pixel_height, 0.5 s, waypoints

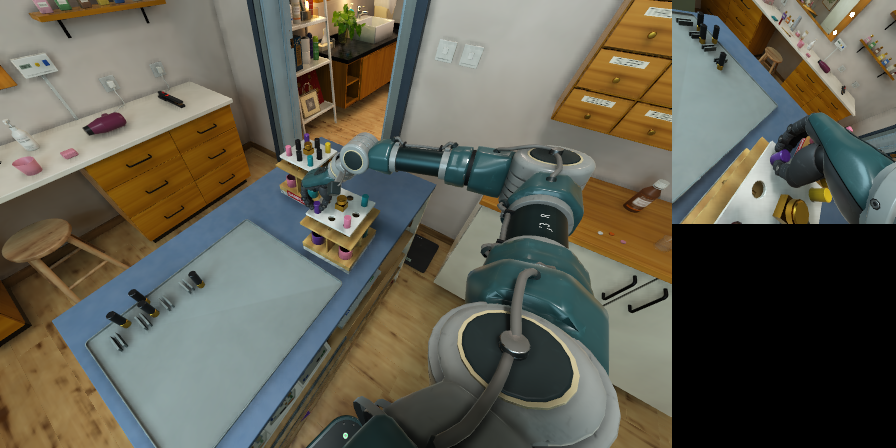R -46 508 504, -1 100 3, -92 -2 39, 12, tips 15 33 124, 24 58 124, 7 62 125, -10 43 56, -22 42 51. Base. Head -39 48. Camera 714, 1 76 65, 100 -2 0

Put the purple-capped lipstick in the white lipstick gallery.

R316204206500500500513t500492500i500509501m499509500r500499502l500499501
